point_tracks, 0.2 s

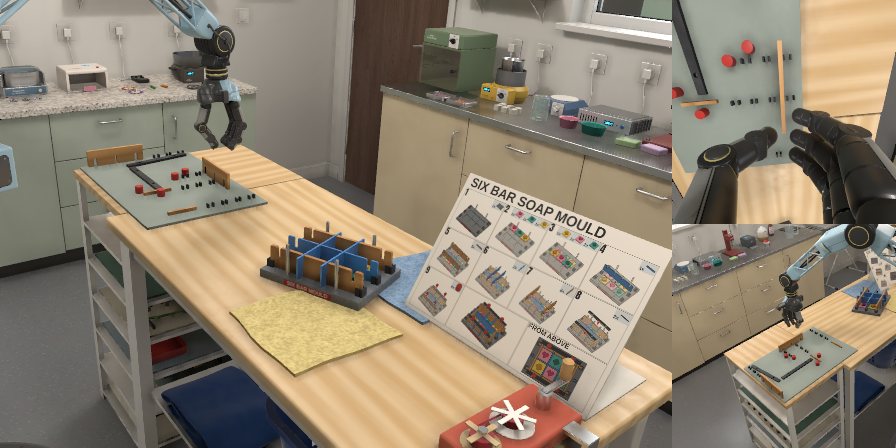R -327 -238 1828, -1 91 41, 87 -19 45, 16, tips 0 -21 176, 30 19 178, 0 18 178, -30 19 179. Camera 681, 5 -91 -40
0: (217.3, 97.4, 1.779)
1: (214.0, 140.1, 1.820)
2: (226.0, 138.5, 1.836)
3: (0.000, -0.021, 0.176)
4: (0.030, 0.019, 0.178)
5: (0.000, 0.018, 0.178)
6: (-0.030, 0.019, 0.179)

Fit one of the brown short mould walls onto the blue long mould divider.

0: (211.4, 102.7, 1.824)
1: (208.1, 144.3, 1.864)
2: (219.5, 142.4, 1.883)
6: (-0.030, 0.018, 0.179)
